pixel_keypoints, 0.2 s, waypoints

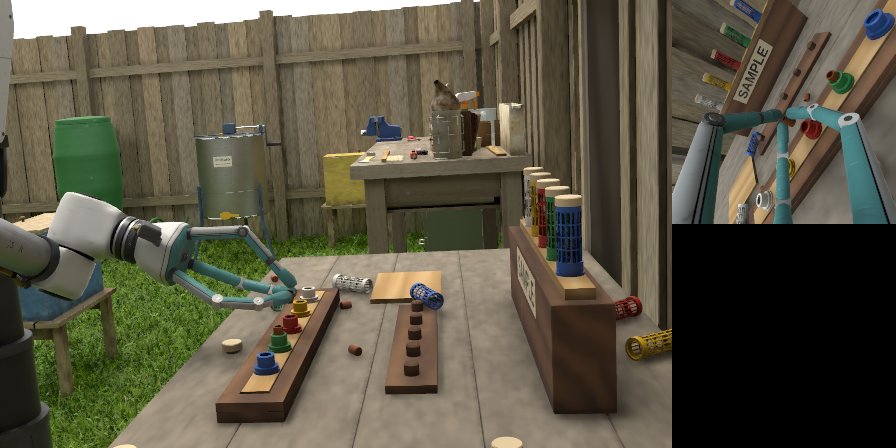R -64 85 1023, 94 29 -16, -25 94 22, 9, tips 0 -9 198, 10 4 199, -11 4 199. Base. Camera 1119, -7 -99 -16

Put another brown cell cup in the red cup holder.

R366557500454588501449610499i496499499m505499499 B500500500
